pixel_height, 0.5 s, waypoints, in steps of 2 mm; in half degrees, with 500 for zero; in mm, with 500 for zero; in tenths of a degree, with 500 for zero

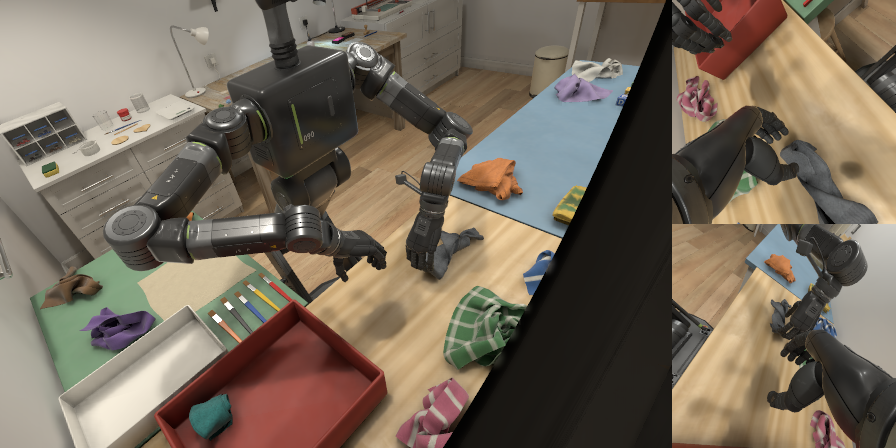R -60 649 608, 1 100 0, 84 0 55, 60, tips 15 9 124, 21 84 125, 4 84 125, -13 85 122, -28 87 109. L 110 743 723, 23 94 23, 67 -33 67, 47, tips 15 -16 125, 21 -78 125, 4 -78 126, -13 -79 122, -28 -81 109. Base. Camera 1619, -11 64 76, 99 17 0

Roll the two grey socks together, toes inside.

R357267485500500500501t500500500i500501500m500500500r500500500l500500500 L426257426500500500509t500505500i500495500m501495500r500495500l500496500 B500500500
